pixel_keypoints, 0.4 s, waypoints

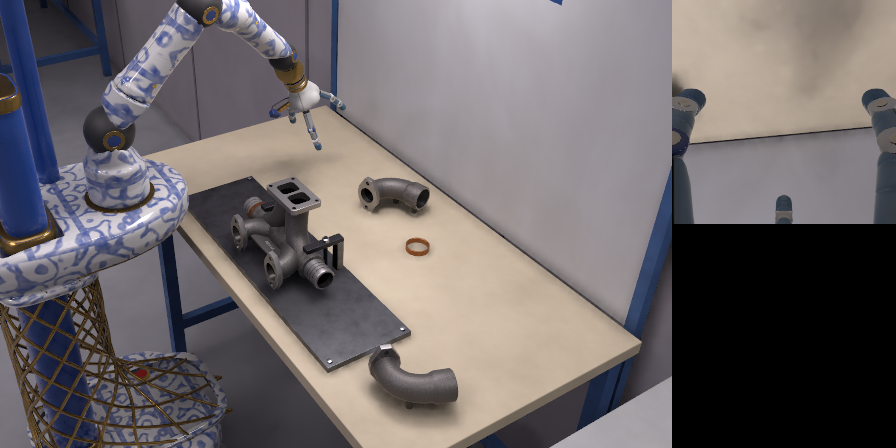R -51 -273 2216, 32 57 75, -3 -79 61, 142, tips 0 -82 147, 71 41 147, -71 41 147. Base. Camera 1231, 2 -81 -58

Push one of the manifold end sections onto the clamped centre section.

R465303499481381499480318499t500500500i500500500m500500500 B503426499
